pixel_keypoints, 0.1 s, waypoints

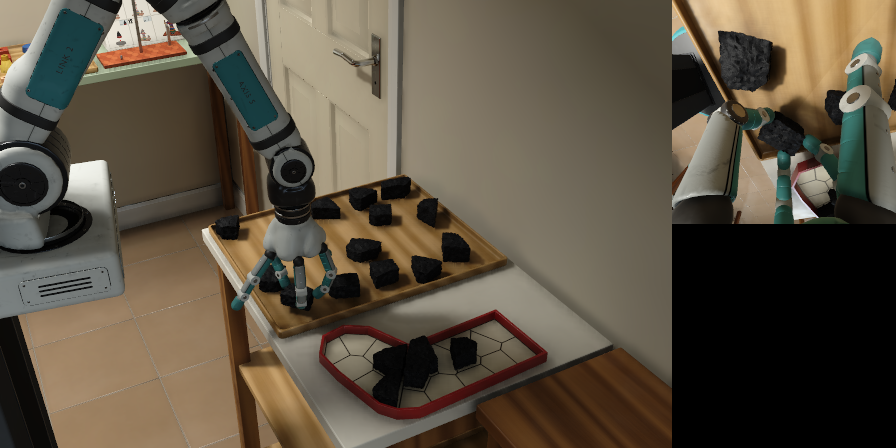R -66 113 1351, 3 85 53, 71 35 -61, 49, tips 0 -32 147, 105 -34 136, 19 27 147, -20 27 147, -108 -35 134. Base. Camera 849, -3 -85 -52

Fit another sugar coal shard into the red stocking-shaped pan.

R461500492454579489475597495t500502499i505499495m499498499r502498499l500500500 B500500500
